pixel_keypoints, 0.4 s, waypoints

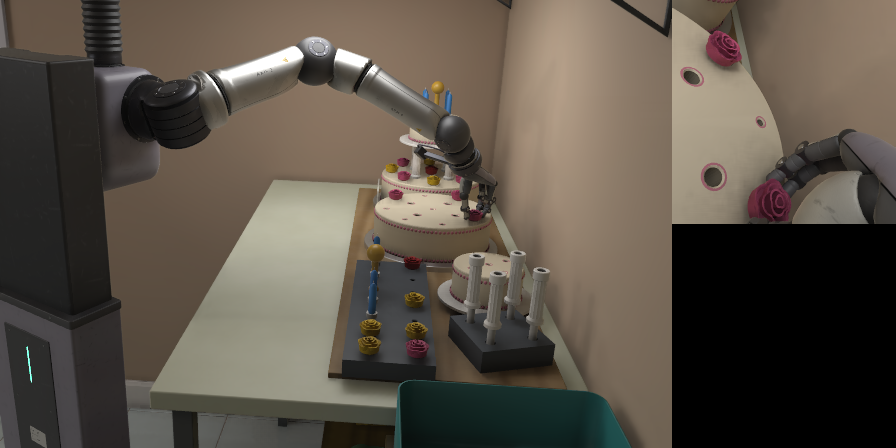R 285 -23 1437, -3 95 33, 81 -16 56, 25, tips 13 20 104, 20 58 105, 5 58 105, -8 36 47. Base. Camera 547, 3 -95 -32

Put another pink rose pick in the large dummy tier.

R642395499627482497645477501t500496500i499505500m500505500r500500500 B500500500
